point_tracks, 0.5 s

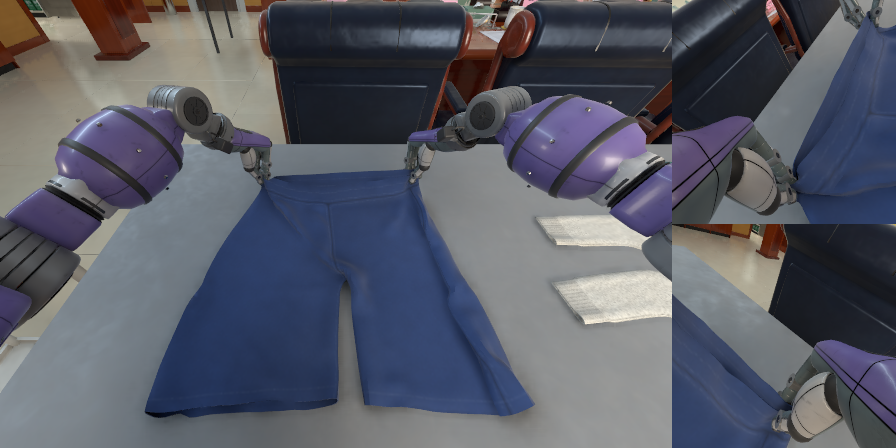R 170 -110 613, -16 70 70, -35 -70 62, 0, tips 14 38 124, 22 49 125, 3 48 126, -12 47 122. L -169 -106 614, 0 67 75, -58 61 -54, 0, tips 15 -41 124, 22 -51 126, 5 -49 126, -12 -47 122. Base. Head 0 49. Camera 1205, 0 -66 -75
0: (430.6, 125.1, 0.529)
1: (411.3, 177.5, 0.607)
2: (406.7, 172.4, 0.619)
3: (0.014, 0.038, 0.124)
4: (0.022, 0.049, 0.125)
5: (0.003, 0.048, 0.126)
6: (-0.012, 0.047, 0.122)
10: (248.6, 128.0, 0.524)
11: (258.2, 178.9, 0.608)
12: (264.5, 174.4, 0.619)
13: (0.015, -0.041, 0.124)
14: (0.022, -0.051, 0.126)
15: (0.005, -0.049, 0.126)
16: (-0.012, -0.047, 0.122)
base: (0.000, 0.000, 0.000)
head: (-0.001, 0.848)

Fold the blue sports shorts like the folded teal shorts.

0: (427.7, 133.3, 0.548)
1: (409.4, 183.3, 0.625)
2: (405.0, 178.1, 0.637)
3: (0.022, 0.082, 0.097)
4: (0.017, 0.021, 0.110)
5: (0.006, 0.034, 0.117)
6: (-0.012, 0.048, 0.122)
10: (250.9, 136.3, 0.544)
11: (259.8, 184.5, 0.628)
12: (265.6, 179.9, 0.639)
13: (0.021, -0.083, 0.098)
14: (0.018, -0.022, 0.110)
15: (0.005, -0.034, 0.117)
16: (-0.012, -0.048, 0.122)
